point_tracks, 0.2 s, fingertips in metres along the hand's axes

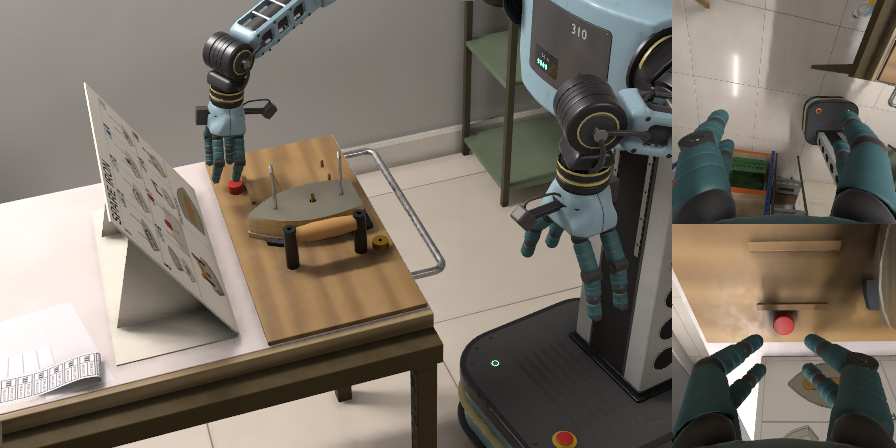R -206 -105 1808, -11 82 56, 28 56 -78, 42, tips 19 -29 131, 19 29 131, -19 29 131, -19 -29 131. L 285 58 1194, 6 80 60, -44 -52 73, 112, tips 19 66 131, 19 -66 131, -19 -66 131, -19 66 131. Base. Camera 1057, -6 -80 -60
0: (225.1, 107.1, 1.741)
1: (218.8, 156.8, 1.832)
2: (225.4, 174.5, 1.783)
3 thumb: (0.019, -0.029, 0.131)
4 index: (0.019, 0.029, 0.131)
5 middle: (-0.019, 0.029, 0.131)
6 ring: (-0.019, -0.029, 0.131)
10: (580.4, 189.9, 1.122)
11: (539.2, 242.2, 1.242)
12: (606.8, 302.9, 1.146)
13 thumb: (0.019, 0.066, 0.131)
14 index: (0.019, -0.066, 0.131)
15 middle: (-0.019, -0.066, 0.131)
16 ring: (-0.019, 0.066, 0.131)
base: (0.000, 0.000, 0.000)

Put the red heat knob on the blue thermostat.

0: (226.6, 118.1, 1.754)
1: (220.5, 167.2, 1.845)
2: (227.1, 184.9, 1.796)
3 thumb: (0.019, -0.029, 0.132)
4 index: (0.019, 0.030, 0.131)
10: (580.5, 189.9, 1.122)
11: (539.2, 242.1, 1.242)
12: (606.7, 302.9, 1.146)
